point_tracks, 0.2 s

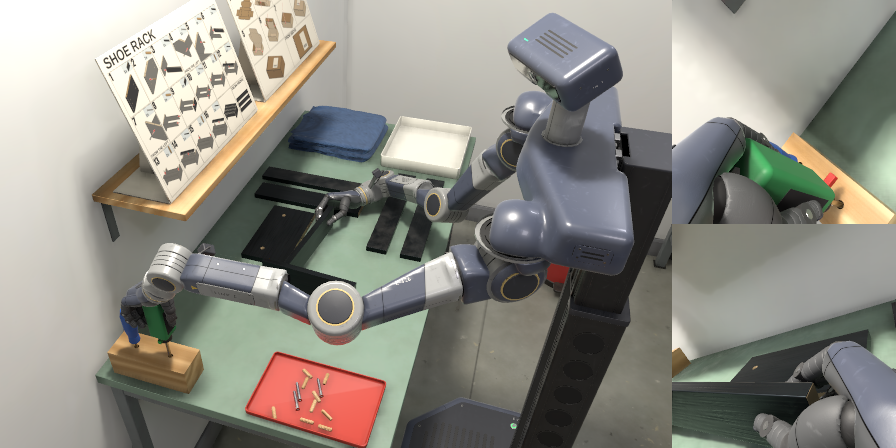R -29 -3 1711, -39 81 -43, -92 -37 12, 7, tips 28 37 122, 19 60 124, 8 58 126, -13 55 122, -26 55 109. L -364 199 1208, 2 82 58, 79 35 -51, 31, tips 31 -27 123, 16 -75 125, 3 -71 124, -13 -67 121, -28 -69 109. Base. Camera 1093, 0 -79 -62
0: (340.7, 189.5, 1.763)
1: (329.2, 223.6, 1.709)
2: (320.8, 220.3, 1.712)
3: (0.028, 0.037, 0.122)
4: (0.019, 0.060, 0.124)
5: (0.008, 0.058, 0.126)
6: (-0.013, 0.055, 0.122)
7: (-0.026, 0.055, 0.109)
10: (146.4, 275.4, 1.139)
11: (166.1, 325.3, 1.195)
12: (150.3, 314.6, 1.221)
13: (0.031, -0.027, 0.123)
14: (0.016, -0.075, 0.125)
15: (0.003, -0.071, 0.124)
16: (-0.013, -0.067, 0.121)
17: (-0.028, -0.069, 0.109)
base: (0.000, 0.000, 0.000)

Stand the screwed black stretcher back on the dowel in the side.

0: (340.7, 190.2, 1.765)
1: (328.2, 223.9, 1.711)
2: (321.9, 221.5, 1.714)
3: (0.023, 0.079, 0.096)
4: (0.020, 0.036, 0.112)
5: (0.005, 0.041, 0.117)
6: (-0.011, 0.049, 0.119)
7: (-0.030, 0.056, 0.109)
10: (148.5, 281.1, 1.150)
11: (165.3, 328.7, 1.210)
12: (154.3, 321.3, 1.228)
13: (0.021, -0.069, 0.101)
14: (0.020, -0.044, 0.115)
15: (0.005, -0.056, 0.119)
